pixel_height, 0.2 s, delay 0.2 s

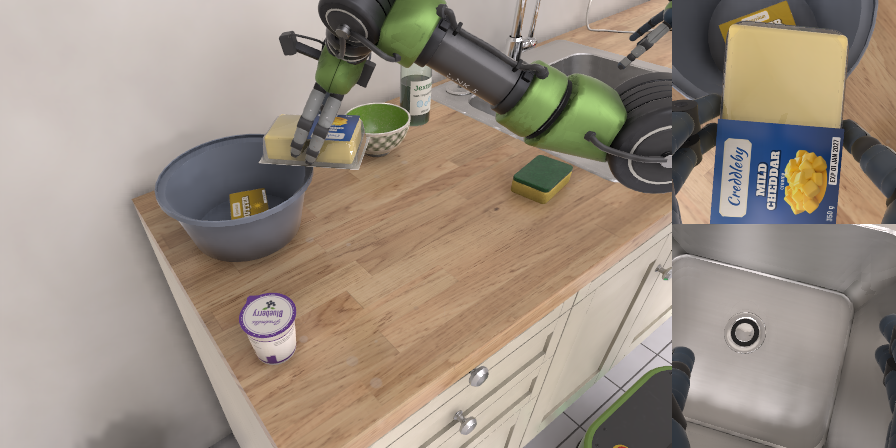R 638 416 1060, -44 82 36, 59 -4 81, 126, tips 0 -75 146, 12 74 147, -12 74 147. L -56 334 618, -41 91 10, 23 0 97, 78, tips 0 45 145, 12 -49 147, -12 -51 147. Camera 500, -5 64 77, 100 7 0

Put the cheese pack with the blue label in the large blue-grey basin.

R632049084 L248146154500493501485t500473495i500523498m500524498
